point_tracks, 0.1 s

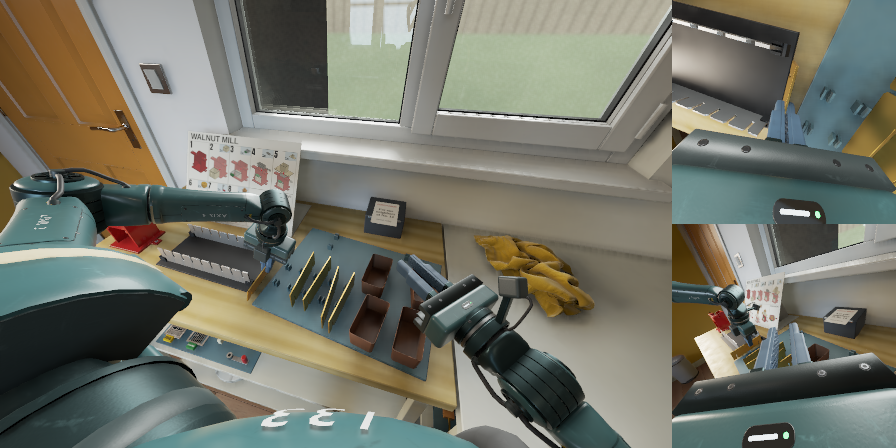R 126 72 420, -50 -54 68, 87 -30 39, 16. L -181 111 639, -27 69 68, 91 41 -5, 1. Base. Head 31 39. Camera 1326, 0 -78 -63
0: (468.9, 321.6, 0.338)
1: (400.3, 268.9, 0.413)
2: (416.2, 261.0, 0.427)
10: (269.9, 235.5, 0.558)
11: (269.5, 267.1, 0.638)
12: (262.2, 263.6, 0.640)
base: (0.000, 0.000, 0.000)
head: (0.541, 0.680)

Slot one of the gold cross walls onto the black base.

0: (468.8, 321.6, 0.338)
1: (400.2, 268.9, 0.413)
2: (416.1, 261.0, 0.427)
10: (268.5, 231.8, 0.551)
11: (268.2, 264.1, 0.631)
12: (261.3, 260.9, 0.633)
head: (0.539, 0.680)
